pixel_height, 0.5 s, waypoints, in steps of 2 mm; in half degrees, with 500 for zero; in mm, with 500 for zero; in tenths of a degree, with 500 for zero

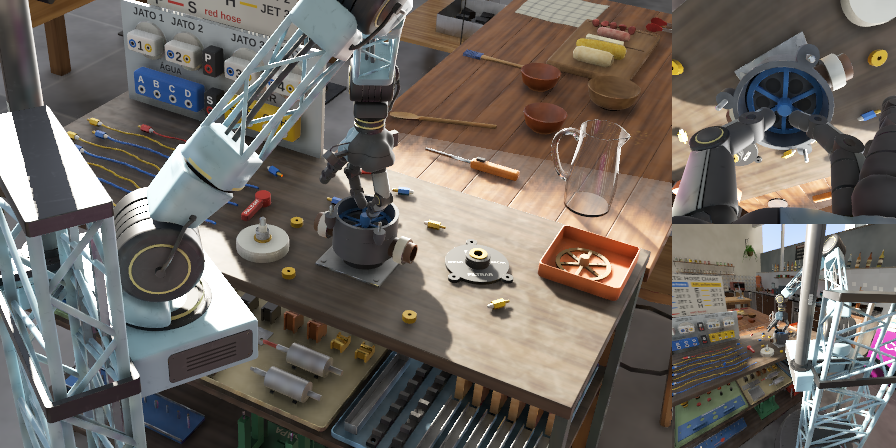R 101 1054 1640, 2 100 0, -51 1 86, 16, tips 0 -23 174, 30 118 163, 0 16 174, -30 120 161. Base. Camera 2010, 2 56 83, 100 -4 0

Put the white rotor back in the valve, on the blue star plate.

R325179502500499501515t500495502i500507495m500509504r500505496 B500500500
